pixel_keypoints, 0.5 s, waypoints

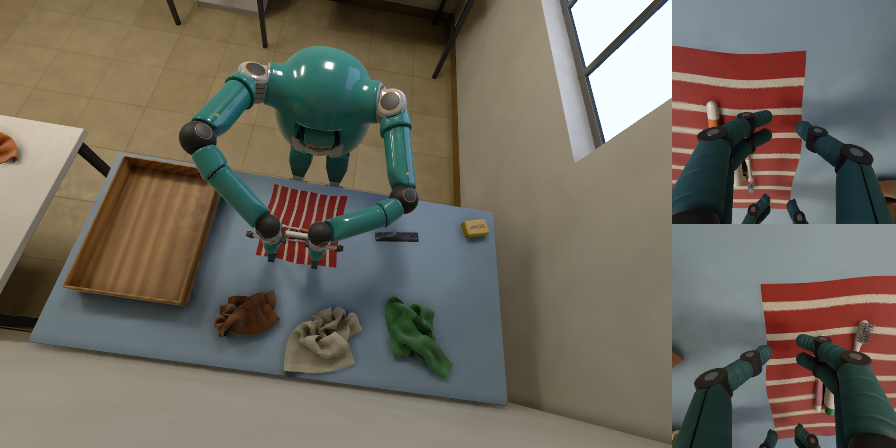R -219 89 1107, -9 35 93, 12 -92 36, 26, tips 0 -22 145, 12 21 147, -12 21 147. L -71 113 1109, -11 36 93, -14 92 -37, 26, tips 0 22 146, 12 -21 147, -12 -21 147. Base. Camera 1117, 10 -37 -92

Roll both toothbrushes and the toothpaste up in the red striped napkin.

R435522507438543508440529505t500500500i500501499m500501499 L481532510478557507480535511t500500500i500500500m500500500 B500500500
